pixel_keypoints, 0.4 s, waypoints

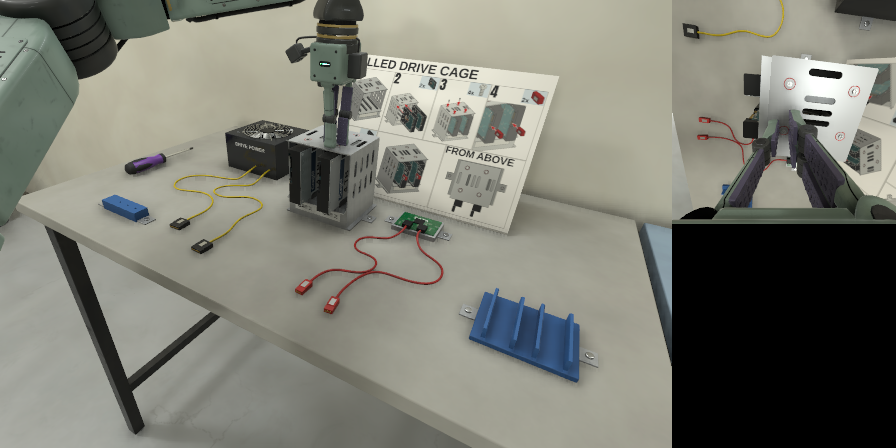R -5 -153 652, -4 86 51, 40 -46 80, 12. Base. Camera 368, 4 -86 -51

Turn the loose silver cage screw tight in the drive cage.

R499259498497375497496367500 B500500500
